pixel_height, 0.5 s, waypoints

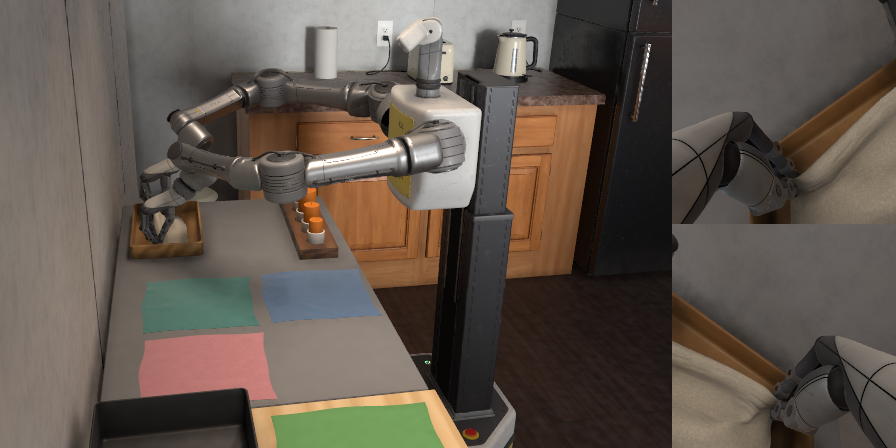R -505 803 2078, -10 99 -2, -97 -11 -21, 0, tips 17 43 134, 26 53 136, 5 53 134, -11 51 131. L -458 816 1880, -10 99 -2, 97 10 21, 0, tips 17 -41 134, 26 -54 136, 9 -54 135, -11 -52 132. Base. Camera 853, 1 38 93, 100 -3 0

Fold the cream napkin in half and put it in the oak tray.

R153208041501500499500t505540478i492476487m500490494r500501500 L150238033500500499500t505461479i493523488m497512494r500499500 B500500500
